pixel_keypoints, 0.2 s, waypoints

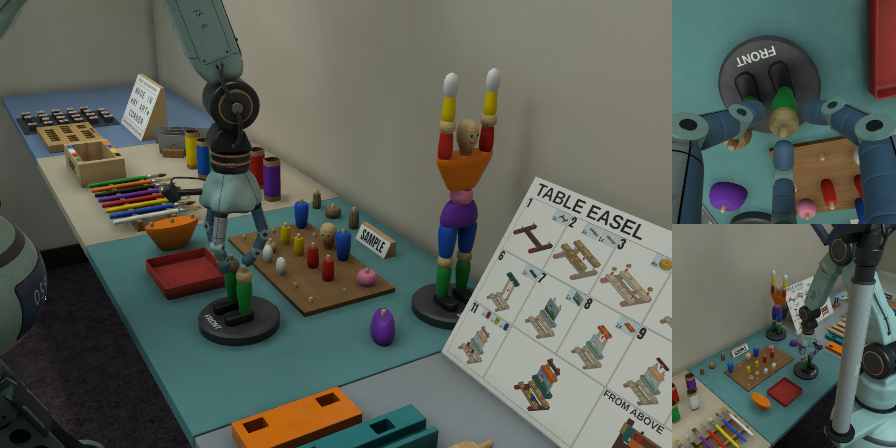R -167 55 1078, -5 93 37, 23 -35 91, 33, tips 0 -25 147, 21 12 147, -21 12 147. Base. Camera 593, 2 -92 -40

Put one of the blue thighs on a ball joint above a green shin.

R394432495387549493401528497t500501500i500500500m500500500 B500500500
